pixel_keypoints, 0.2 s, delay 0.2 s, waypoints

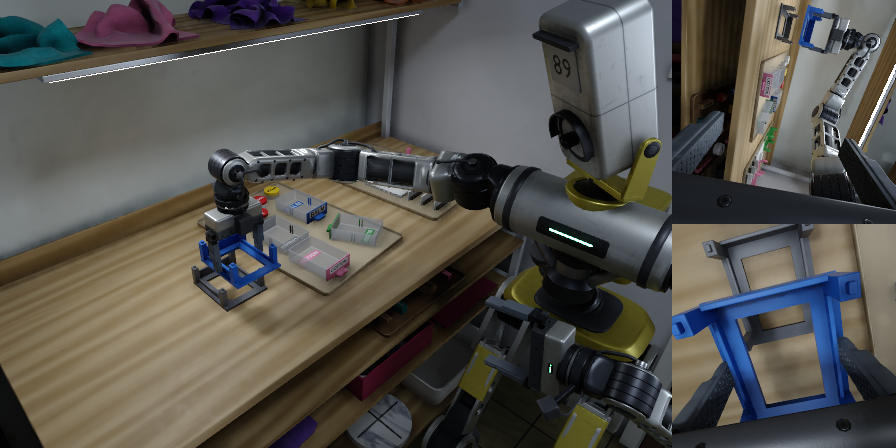R -209 69 1068, -1 85 52, 71 -36 60, 95. L 264 182 829, -69 -23 68, -11 -90 -42, 110. Base. Camera 738, 1 -85 -53

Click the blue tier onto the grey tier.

R384482548370566549410535543 L728706500 B500500500
